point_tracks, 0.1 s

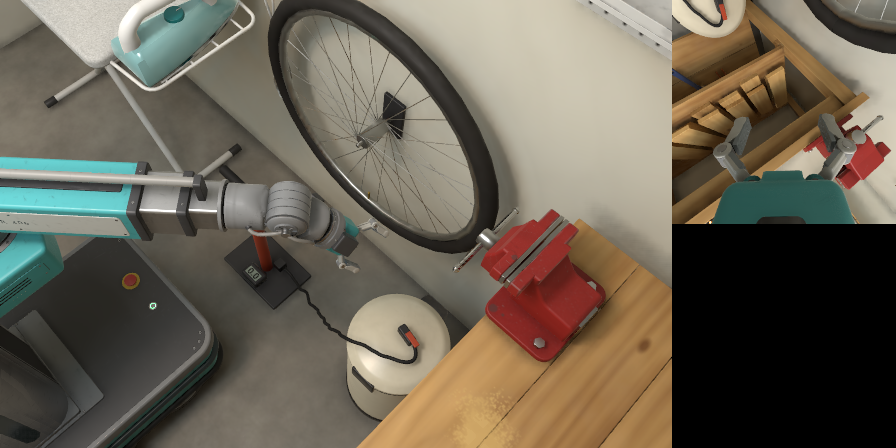R 63 48 1140, 70 37 61, 60 -77 -23, 70. Camera 1880, -1 -46 -89
0: (322.0, 225.3, 1.067)
1: (355.3, 269.5, 1.150)
2: (386.7, 230.7, 1.130)

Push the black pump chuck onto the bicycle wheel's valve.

0: (322.5, 232.9, 1.091)
1: (355.0, 275.7, 1.175)
2: (385.8, 237.8, 1.154)
